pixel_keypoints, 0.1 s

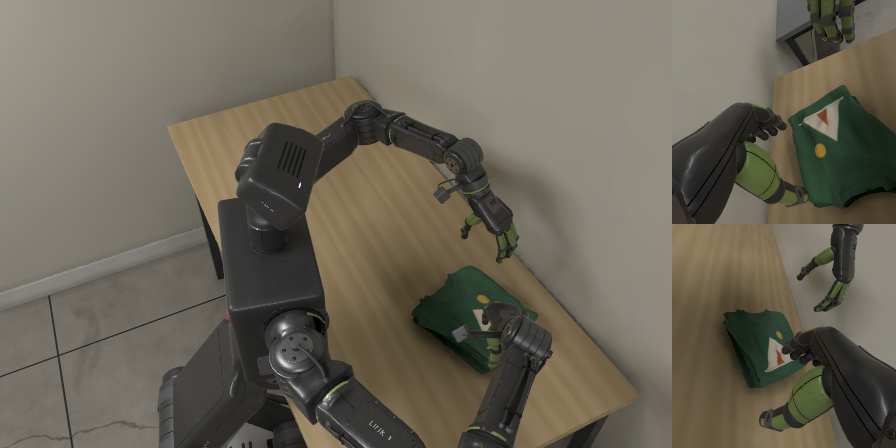R 308 233 1224, 1 64 77, 9 -77 63, 81, tips 15 -1 124, 21 95 125, 4 95 125, -13 95 122, -28 95 107. L 333 49 1389, -2 66 75, -75 -51 42, 81, tips 15 1 124, 21 -95 125, 4 -95 125, -13 -95 122, -27 -94 108. Base. Camera 1261, -3 -71 -71

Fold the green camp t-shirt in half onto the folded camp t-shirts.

R660627489648713487651642491t500497500i500504500m500503500r501503500l500504498 L646465505616502505657538502t500504500i499496500m500496500r500496500l500495498 B500500500
